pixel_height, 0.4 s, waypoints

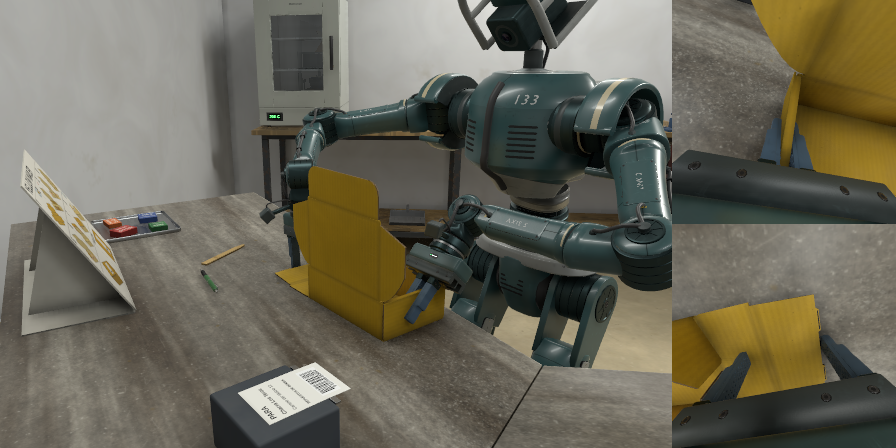R -66 450 1126, 4 100 -6, -60 7 80, 94. L 118 431 864, -57 71 -42, -60 -1 80, 9. Base. Camera 466, 0 30 96, 100 1 0

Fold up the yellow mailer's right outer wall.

R309262029483500487499 L406314032499500501491 B500500500
